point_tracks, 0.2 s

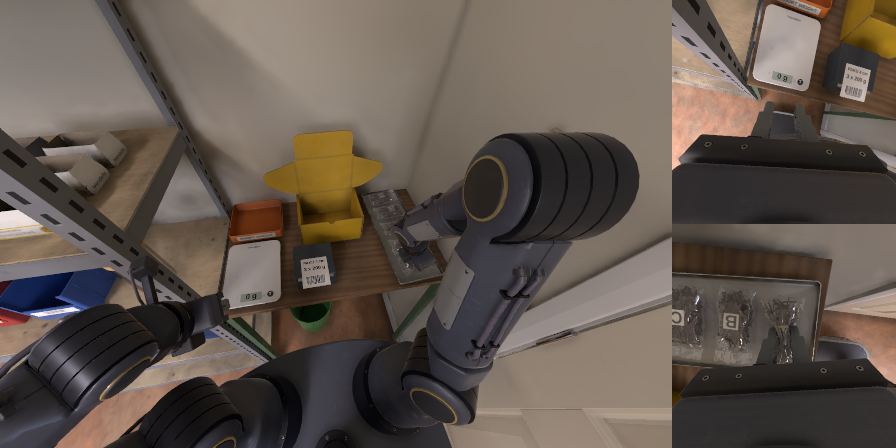R 251 114 695, 33 48 82, 37 73 -58, 16. L -237 165 438, -3 18 98, 95 -30 9, 28. Base. Head -11 50. Camera 1525, 0 -64 -77
0: (414.2, 244.4, 0.597)
1: (412.4, 255.1, 0.706)
2: (419.2, 264.8, 0.685)
10: (172.0, 323.1, 0.320)
11: (225.9, 303.2, 0.440)
12: (201.6, 311.3, 0.436)
base: (0.000, 0.000, 0.000)
head: (-0.193, 0.880)

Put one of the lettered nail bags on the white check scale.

0: (406.6, 242.4, 0.572)
1: (404.4, 252.6, 0.683)
2: (411.9, 260.9, 0.665)
10: (171.8, 323.5, 0.320)
11: (225.8, 303.4, 0.440)
12: (201.5, 311.6, 0.436)
